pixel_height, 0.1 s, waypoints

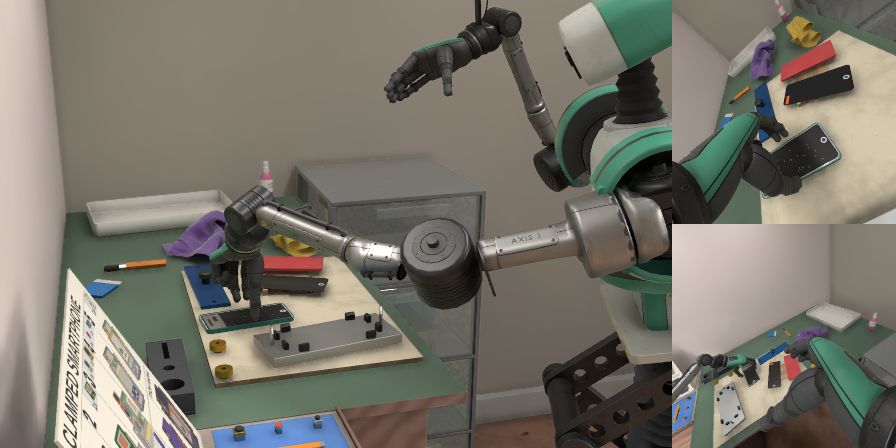R 152 233 1604, -35 63 -69, -87 4 48, 96, tips 15 -12 123, 21 106 124, 4 106 125, -13 107 122, -28 104 102. L -152 558 1367, 2 100 1, 37 0 -93, 65, tips 15 -7 124, 24 -87 126, 6 -87 125, -10 -40 66, -21 -39 59. Base. Camera 599, 0 29 96, 100 0 0

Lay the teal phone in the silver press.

R418088367500500500500 L247300041501502501501t500500500i500500500m500500500r500500500l500500500 B500500500
